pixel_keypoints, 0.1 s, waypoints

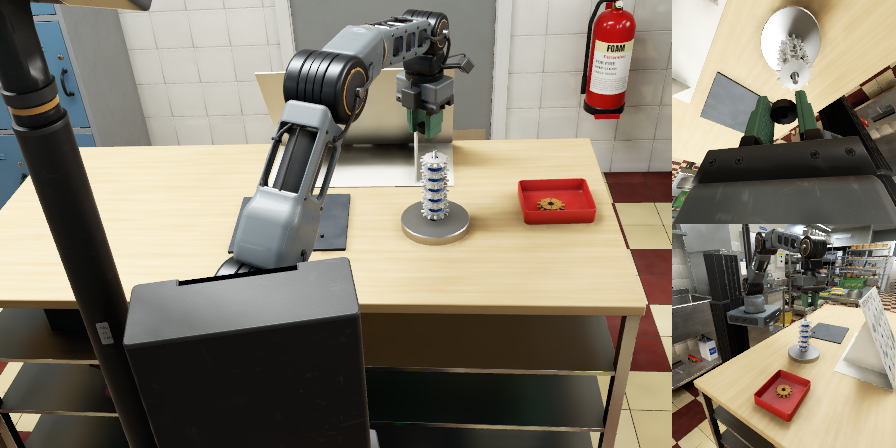R 169 -184 1423, 8 81 58, 71 36 -61, 29. Base. Camera 1747, -8 -81 -57

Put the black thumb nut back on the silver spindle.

R597273499590356497605365501 B500500500
